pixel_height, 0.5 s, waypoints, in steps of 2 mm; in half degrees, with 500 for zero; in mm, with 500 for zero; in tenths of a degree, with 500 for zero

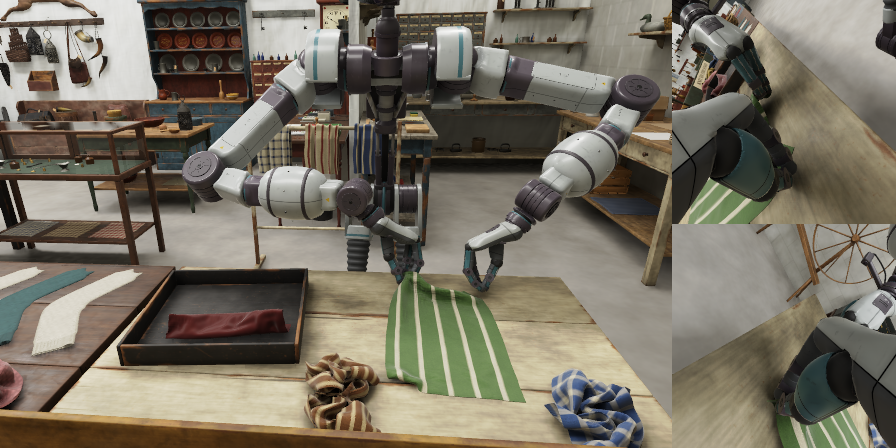R 170 566 1067, 8 93 -36, 98 0 20, 0, tips 17 49 153, 26 62 154, 6 65 155. L 371 571 1030, -6 96 -29, 99 2 -12, 0, tips 19 -52 152, 30 -63 155, 6 -63 154. Base. Camera 1402, -1 36 93, 100 2 0

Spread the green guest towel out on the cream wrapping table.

R402275416504500501500t507527490i503483493m500492496 L481283413513500498500t502500500i500500499m500501500 B500500500
